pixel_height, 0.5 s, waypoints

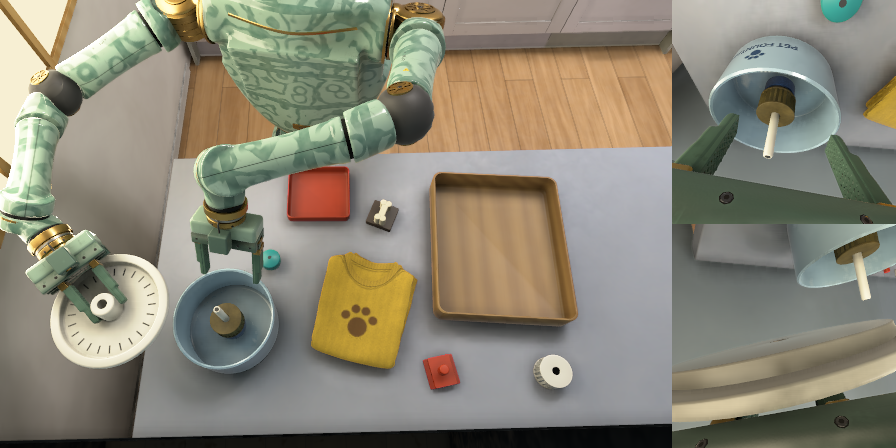R -388 742 194, 64 34 -69, 74 -1 68, 38. L -196 778 269, -9 88 -47, 98 0 -19, 86. Base. Camera 937, -1 91 42, 100 1 0

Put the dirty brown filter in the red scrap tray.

R106306196500500500494 L222281157499499500500 B500500500
